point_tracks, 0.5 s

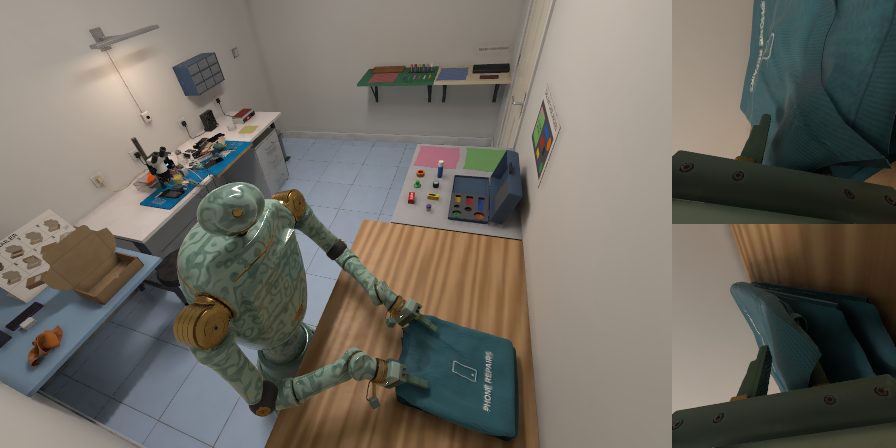R 256 490 936, 93 35 9, -29 58 76, 32. L 323 364 1056, 80 58 -14, -29 58 76, 32. Base. Camera 1884, -14 -73 -67
0: (382.8, 372.0, 0.925)
1: (423.5, 382.6, 0.916)
2: (415.0, 385.8, 0.955)
10: (399.9, 307.6, 1.073)
11: (425.2, 331.6, 1.076)
12: (433.1, 326.7, 1.036)
base: (0.000, 0.000, 0.000)

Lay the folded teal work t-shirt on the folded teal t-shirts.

0: (373.2, 372.2, 0.924)
1: (413.5, 383.2, 0.918)
2: (404.7, 386.1, 0.958)
10: (393.6, 302.2, 1.086)
11: (417.8, 326.1, 1.092)
12: (425.8, 321.4, 1.052)
